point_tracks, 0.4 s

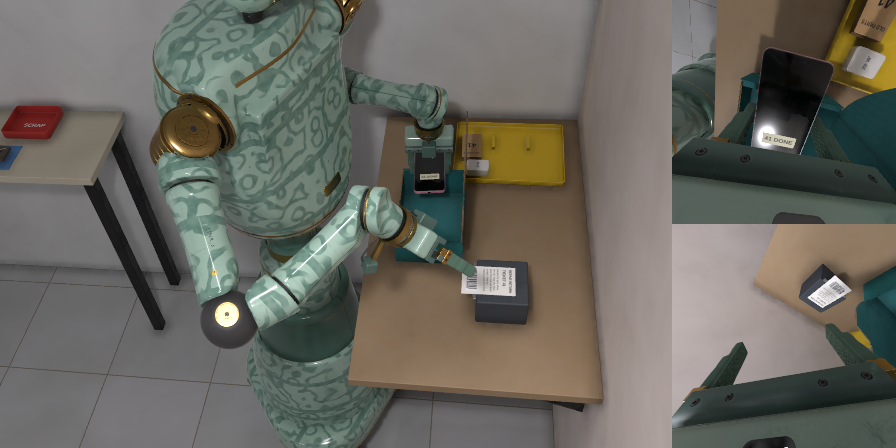R 203 62 1389, 72 41 56, -47 -31 83, 110. L 228 -137 1866, 11 64 76, 99 0 -14, 74. Base. Camera 1424, -10 -66 -74
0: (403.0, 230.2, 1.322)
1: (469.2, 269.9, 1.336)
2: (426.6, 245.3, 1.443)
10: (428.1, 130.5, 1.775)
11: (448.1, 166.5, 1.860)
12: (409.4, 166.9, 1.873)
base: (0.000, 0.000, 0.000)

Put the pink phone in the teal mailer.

0: (403.0, 230.2, 1.322)
1: (469.2, 269.9, 1.336)
2: (426.6, 245.2, 1.443)
10: (427.1, 163.7, 1.744)
11: (445.9, 200.6, 1.825)
12: (409.9, 199.6, 1.839)
